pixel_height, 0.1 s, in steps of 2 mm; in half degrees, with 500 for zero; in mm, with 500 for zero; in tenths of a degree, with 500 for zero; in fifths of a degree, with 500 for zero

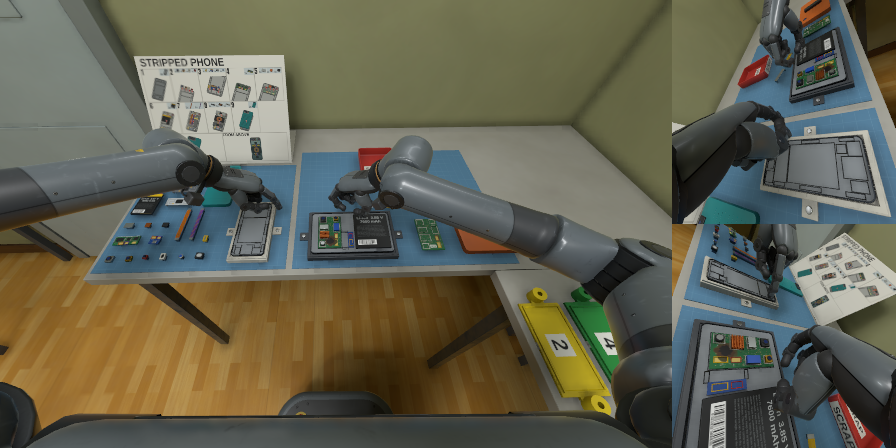R 36 487 429, -1 100 1, -81 -1 58, 8, tips 17 29 108, 25 63 109, 6 43 75, -13 40 66. L -205 476 415, -5 100 -3, -84 -6 -54, 0, tips 35 -77 95, 30 -110 121, 6 -40 65, -13 -38 59. Base. Head 0 52. Camera 1337, 0 78 62, 100 0 0

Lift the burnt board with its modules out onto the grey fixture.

R340213424500482501501t500500500i500500500m500500500r500500500 L252211431t500500500i500501500m500500501r500500500 B500500500 E500499
